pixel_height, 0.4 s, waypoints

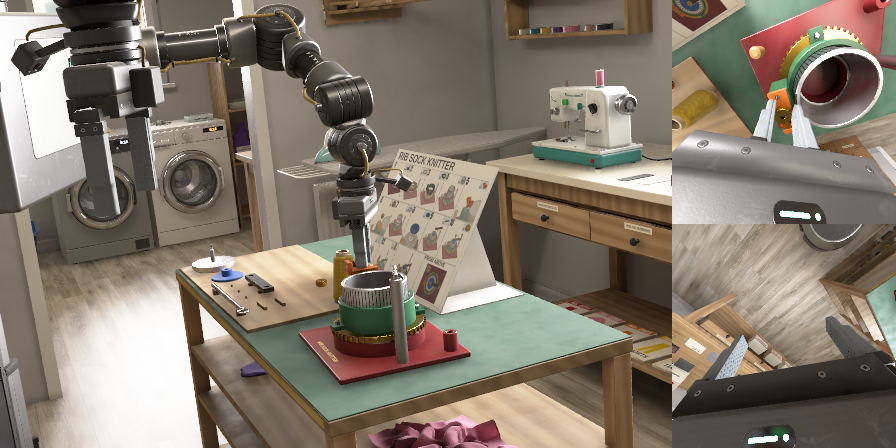R -214 131 820, 0 100 0, 8 0 100, 110. L 8 411 1524, 0 100 0, -24 0 -97, 23. Base. Camera 557, -2 22 98, 99 10 0

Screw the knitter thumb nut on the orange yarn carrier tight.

R127188427 L362258145500510500514 B500500500
